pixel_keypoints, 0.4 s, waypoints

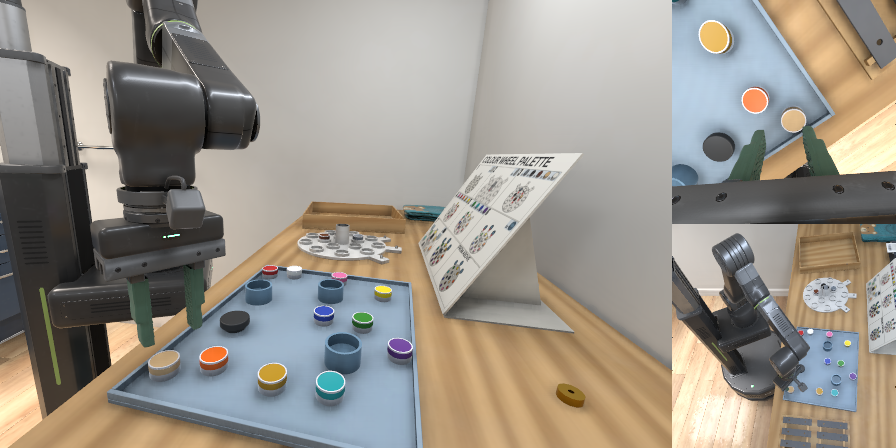R -182 111 340, -4 97 23, -69 14 -71, 39. Camera 249, 5 -97 -22

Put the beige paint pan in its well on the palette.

R317514470354659472296692468
